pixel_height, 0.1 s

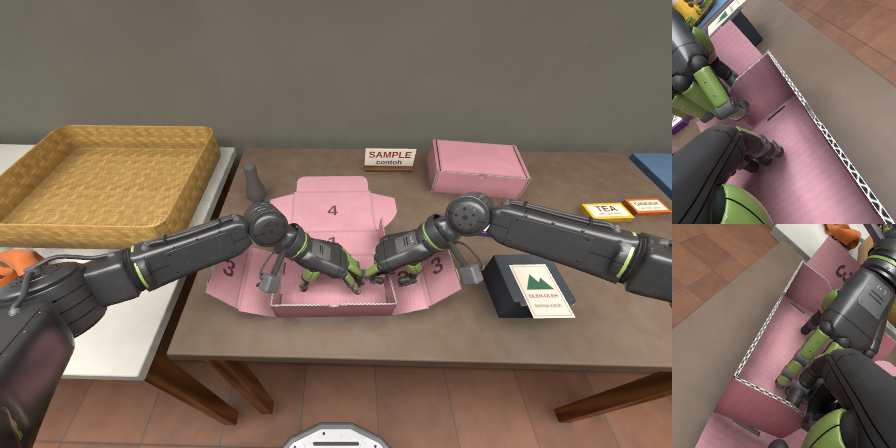R 112 549 319, -1 100 -1, -100 -1 1, 15, tips 17 26 107, 17 68 108, 7 44 68, -10 41 61, -22 40 55. L -12 579 324, 3 100 1, -100 3 2, 96, tips 15 11 123, 21 -106 124, 4 -107 125, -13 -107 121, -28 -105 102. Base. Head 0 49. Camera 594, 0 75 66, 100 0 0

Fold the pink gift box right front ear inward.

R389284041499500499501t501499499i500501500m499499510r500500502l501500501 L328290005499500502491t500497500i500500500m500508502r500500500l500500500 B500500500
